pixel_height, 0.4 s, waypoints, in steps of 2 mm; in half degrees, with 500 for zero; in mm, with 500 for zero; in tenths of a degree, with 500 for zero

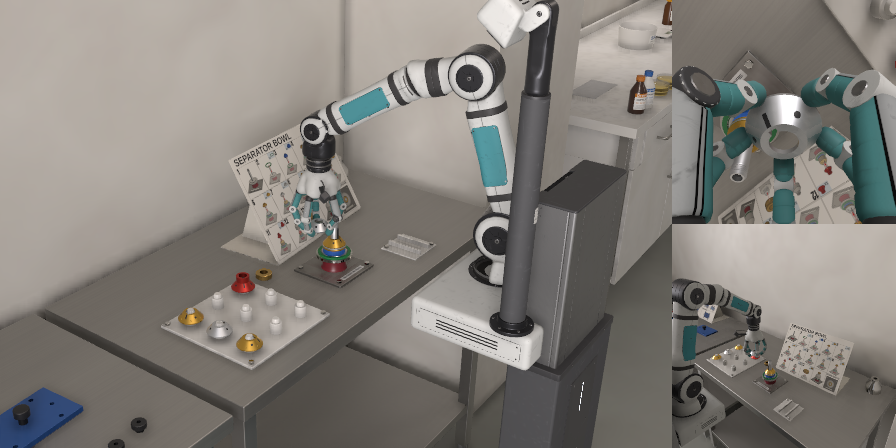R -35 967 1969, 0 100 -1, -70 0 71, 53, tips 0 -35 146, 33 -11 146, 20 28 146, -21 28 146, -33 -11 146. Base. Camera 2007, 0 44 90, 100 -1 0

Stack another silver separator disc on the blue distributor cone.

R333212516501479499485t500508497i486505495m491488495r508489495l514505495 B500500500
